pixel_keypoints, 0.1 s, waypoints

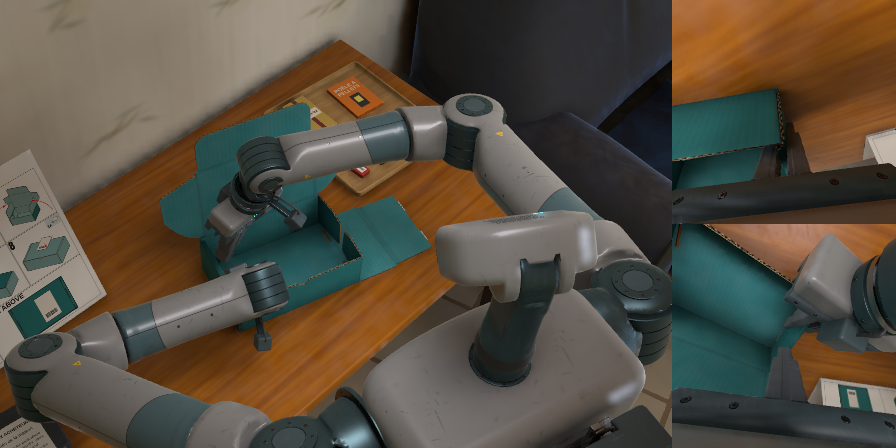R -193 50 1650, -32 54 78, -60 52 -61, 0. L -198 127 1697, -33 11 94, -88 33 -35, 9. Base. Camera 1420, 5 -64 -77

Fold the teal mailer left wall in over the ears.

R398492501385543501377552501 L404603503381612503392606501 B500500500
